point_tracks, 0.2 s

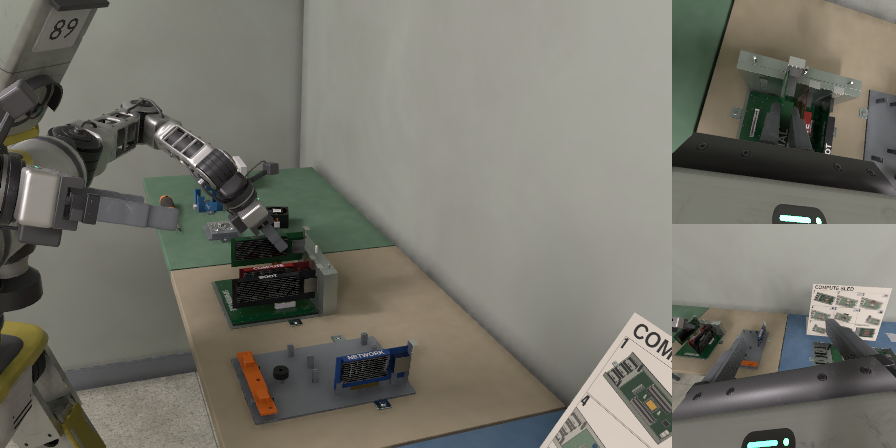R -190 -13 666, 84 14 53, 52 13 -85, 110. L -116 39 1356, 52 68 51, 35 37 -86, 12. Base. Camera 665, 5 -93 -38
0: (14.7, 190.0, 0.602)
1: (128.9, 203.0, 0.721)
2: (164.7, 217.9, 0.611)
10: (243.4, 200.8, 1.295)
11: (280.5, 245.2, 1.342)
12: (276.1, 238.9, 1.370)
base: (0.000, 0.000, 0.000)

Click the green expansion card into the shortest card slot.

0: (14.6, 190.0, 0.602)
1: (128.8, 203.0, 0.721)
2: (164.6, 217.9, 0.611)
10: (244.5, 214.3, 1.306)
11: (280.4, 256.7, 1.358)
12: (277.7, 252.6, 1.376)
